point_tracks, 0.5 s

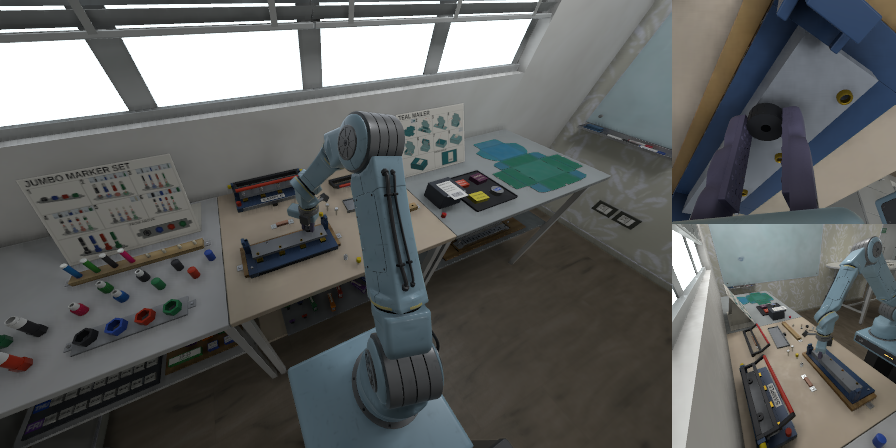R -93 16 829, -1 70 72, 93 27 -25, 23. Head -23 46. Camera 669, 0 -70 -72
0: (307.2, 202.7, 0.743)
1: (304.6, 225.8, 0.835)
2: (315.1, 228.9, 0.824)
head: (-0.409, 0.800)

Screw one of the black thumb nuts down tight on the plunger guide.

0: (304.4, 204.5, 0.739)
1: (307.2, 225.6, 0.837)
2: (307.7, 232.4, 0.814)
head: (-0.408, 0.800)
